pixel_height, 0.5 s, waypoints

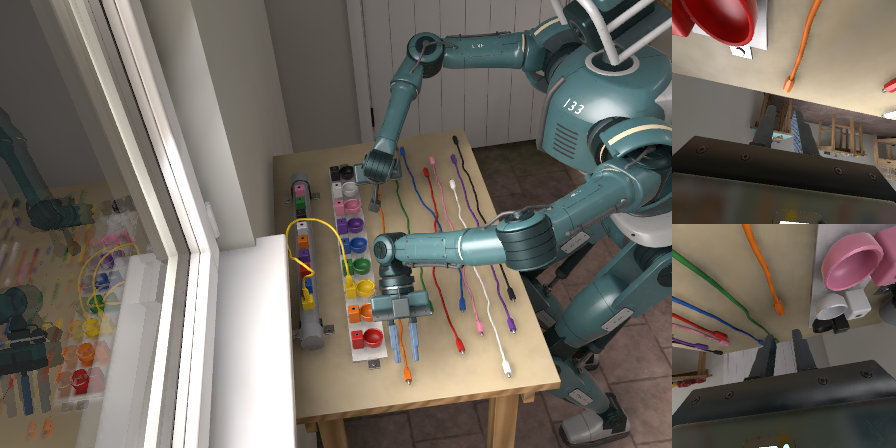R -26 1121 1403, -4 71 71, -100 1 -7, 24. L 7 1121 844, 4 71 -71, 100 0 6, 24. Base. Camera 1182, -8 67 74, 99 11 0

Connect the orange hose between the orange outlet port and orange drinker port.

R377190015500500500497 L406369014
